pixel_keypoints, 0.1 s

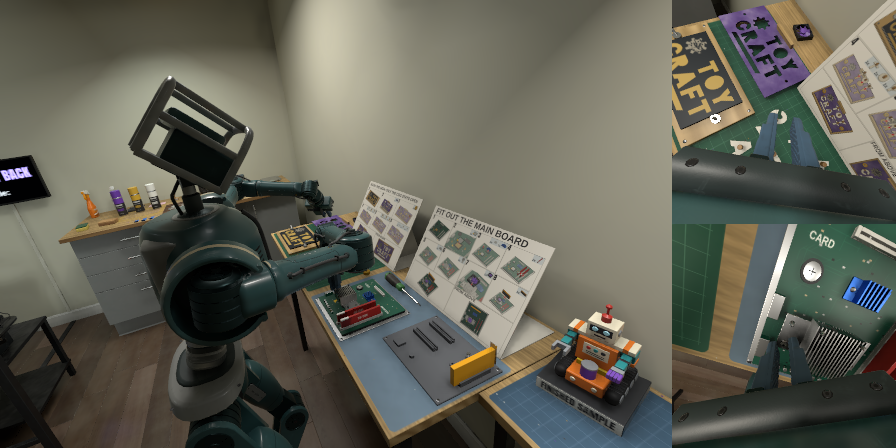R -1 220 1079, 14 92 36, 82 10 -57, 14. L -41 -44 1394, 30 43 85, 94 0 -34, 18. Base. Camera 643, -13 -92 -36

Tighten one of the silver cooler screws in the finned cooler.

R494547500494593494504592506 L481464500 B500500500
